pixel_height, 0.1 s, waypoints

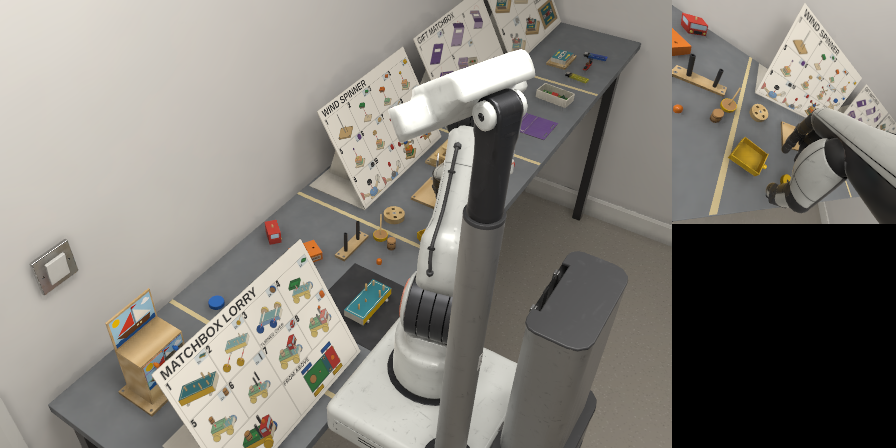R 269 1195 1405, 12 99 7, -48 0 88, 39, tips 21 24 177, 22 108 178, 9 62 105, -14 57 94, -31 55 85. Base. Camera 1279, -2 66 75, 100 2 0

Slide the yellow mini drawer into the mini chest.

R444217064500500500501t500500500i499500500m500500500r500500499l500500499 B500500500
